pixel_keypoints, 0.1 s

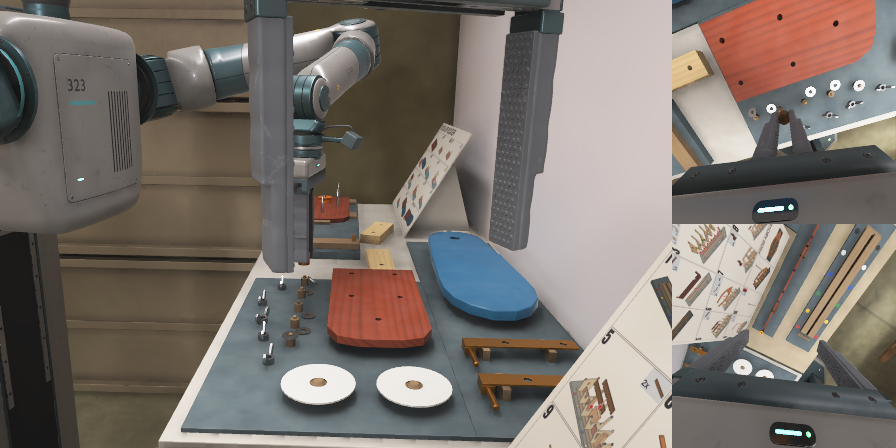R 36 6 300, -2 97 24, -94 7 -33, 128. L -55 50 936, -1 97 24, -20 23 -95, 19. Base. Camera 360, 2 -97 -24

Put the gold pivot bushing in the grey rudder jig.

R576166500 L478425576476523585479519565 B500500500
